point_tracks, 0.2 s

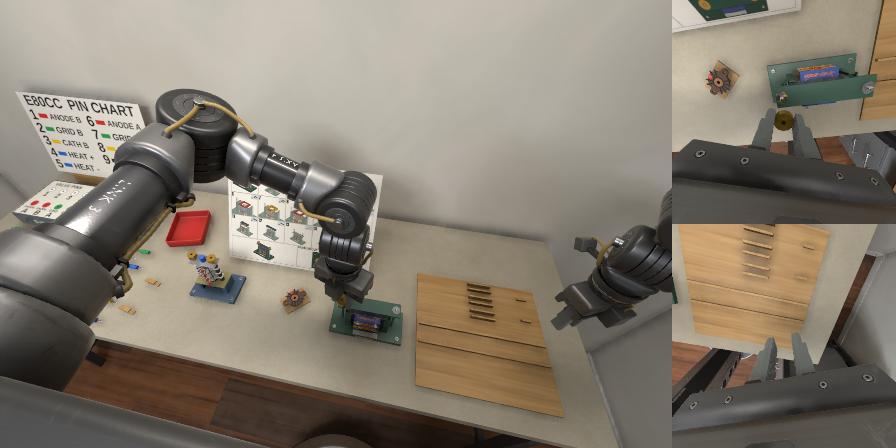R 443 186 566, 0 67 74, 98 -17 15, 22. L 14 167 653, 0 67 74, 85 40 -35, 25. Base. Camera 737, 0 -67 -74
0: (608.4, 288.5, 0.477)
1: (556.0, 322.3, 0.563)
2: (574.8, 317.6, 0.569)
10: (342.7, 268.3, 0.564)
11: (350.2, 303.3, 0.645)
12: (332.9, 293.4, 0.661)
base: (0.000, 0.000, 0.000)

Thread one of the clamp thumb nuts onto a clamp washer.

0: (608.3, 288.6, 0.476)
1: (555.9, 322.4, 0.563)
2: (574.7, 317.7, 0.569)
10: (373.0, 268.4, 0.559)
11: (374.2, 301.6, 0.643)
12: (362.0, 295.7, 0.653)
